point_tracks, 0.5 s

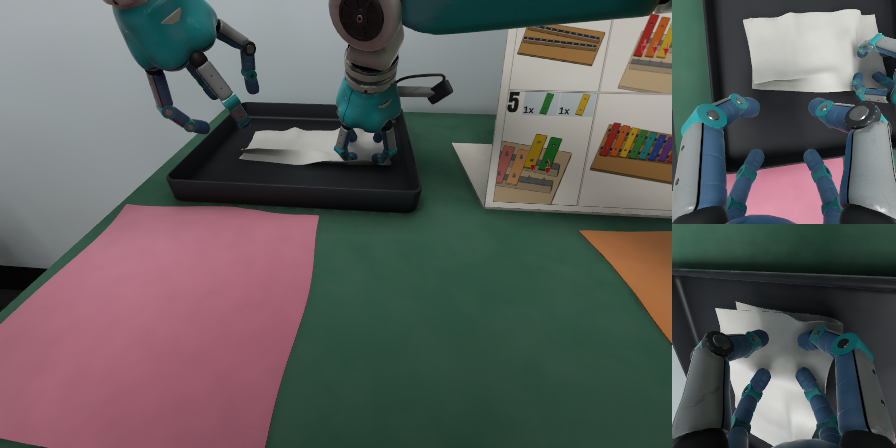R 45 -122 459, 4 40 92, -75 62 -23, 39, tips 0 -27 123, 25 0 122, 0 25 122, -27 0 123. L -132 -143 350, 22 39 89, 74 -66 11, 61, tips 0 37 123, 37 0 123, 0 -37 124, -37 0 123. Base. Head 4 40. Camera 226, 0 -77 -64
0: (368.6, 80.5, 0.349)
1: (377.4, 134.8, 0.466)
2: (350.0, 155.7, 0.452)
3: (0.000, -0.027, 0.123)
4: (0.025, 0.000, 0.122)
5: (0.000, 0.025, 0.122)
6: (-0.027, 0.000, 0.123)
10: (144.8, -6.2, 0.243)
11: (251.1, 82.9, 0.355)
12: (197.9, 124.5, 0.346)
13: (0.000, 0.037, 0.123)
14: (0.037, 0.000, 0.123)
15: (0.000, -0.037, 0.124)
16: (-0.037, 0.000, 0.123)
base: (0.000, 0.000, 0.000)
head: (0.070, 0.698)

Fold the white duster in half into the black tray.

0: (368.6, 84.8, 0.347)
1: (379.7, 137.1, 0.465)
2: (348.0, 161.3, 0.449)
3: (0.000, -0.028, 0.123)
4: (0.034, 0.000, 0.125)
5: (0.000, 0.034, 0.124)
6: (-0.028, 0.000, 0.123)
10: (145.1, -6.1, 0.243)
11: (251.3, 82.9, 0.355)
12: (198.0, 124.5, 0.346)
13: (0.000, 0.038, 0.123)
head: (0.070, 0.700)
